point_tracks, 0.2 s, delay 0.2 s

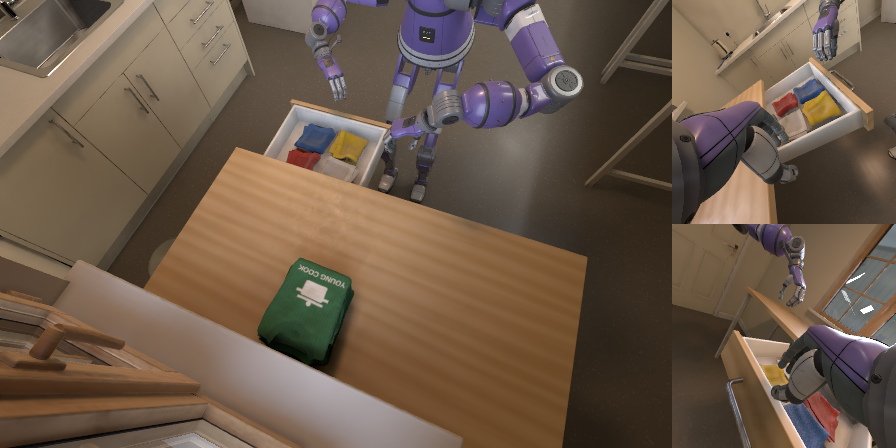R 19 -491 1308, 24 71 66, 29 59 -75, 28, tips 15 25 125, 21 69 125, 4 68 125, -12 69 122. L 207 -249 1087, 8 44 90, 96 22 -19, 40, tips 15 -19 124, 21 -75 125, 4 -74 125, -13 -75 121. Base. Camera 1816, -8 -44 -90
0: (332.1, 60.9, 1.229)
1: (338.1, 91.3, 1.326)
2: (342.0, 95.2, 1.290)
3: (0.015, 0.025, 0.125)
4: (0.021, 0.069, 0.125)
5: (0.004, 0.068, 0.125)
6: (-0.012, 0.069, 0.122)
10: (404.9, 116.7, 0.979)
11: (410.5, 145.7, 1.081)
12: (391.4, 142.3, 1.093)
13: (0.015, -0.019, 0.124)
14: (0.021, -0.075, 0.125)
15: (0.004, -0.074, 0.125)
16: (-0.013, -0.075, 0.121)
base: (0.000, 0.000, 0.000)

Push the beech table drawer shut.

0: (333.8, 56.8, 1.283)
1: (341.4, 88.7, 1.364)
2: (342.4, 90.7, 1.322)
4: (0.021, 0.068, 0.125)
10: (404.8, 116.8, 0.979)
11: (410.4, 145.7, 1.081)
12: (391.4, 142.3, 1.093)
14: (0.022, -0.075, 0.125)
